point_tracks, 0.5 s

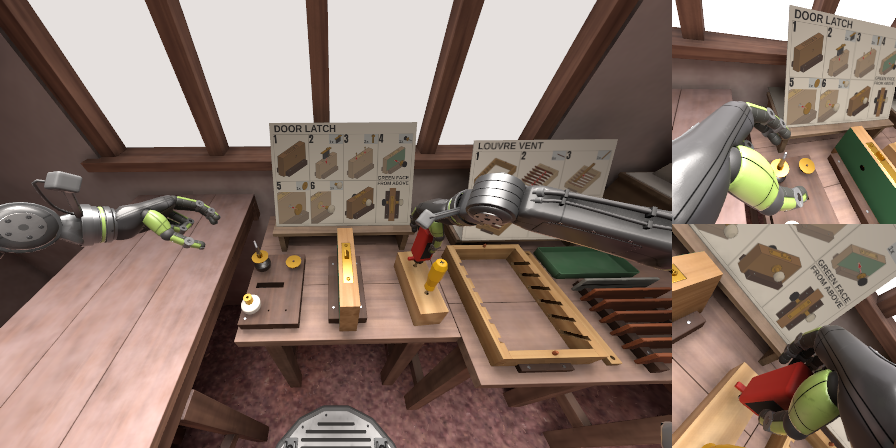R 219 33 555, 9 70 70, -27 -66 70, 58, tips 17 10 124, 21 83 125, 4 82 125, -13 82 122, -27 82 109. L -270 13 464, 76 45 47, 3 69 -72, 58, tips 14 -10 124, 24 -83 125, 7 -84 126, -10 -40 66, -21 -39 59. Base. Head 0 43. Camera 594, 0 -72 -69
0: (434.4, 198.6, 0.471)
1: (432.4, 248.1, 0.528)
2: (415.3, 225.9, 0.582)
3: (0.017, 0.010, 0.124)
4: (0.021, 0.083, 0.125)
5: (0.004, 0.082, 0.125)
6: (-0.013, 0.082, 0.122)
7: (-0.027, 0.082, 0.109)
10: (136.3, 200.1, 0.407)
11: (196.5, 243.6, 0.435)
12: (211.3, 216.4, 0.492)
13: (0.014, -0.010, 0.124)
14: (0.024, -0.083, 0.125)
15: (0.007, -0.084, 0.126)
16: (-0.010, -0.040, 0.066)
17: (-0.021, -0.039, 0.059)
base: (0.000, 0.000, 0.000)
head: (0.001, 0.759)

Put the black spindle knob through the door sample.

0: (439.7, 184.5, 0.446)
1: (436.9, 237.7, 0.504)
2: (418.8, 215.9, 0.558)
3: (0.015, 0.011, 0.124)
4: (0.021, 0.082, 0.125)
5: (0.004, 0.083, 0.125)
7: (-0.028, 0.085, 0.109)
10: (136.6, 200.2, 0.407)
11: (196.8, 243.6, 0.435)
12: (211.5, 216.5, 0.492)
13: (0.015, -0.010, 0.124)
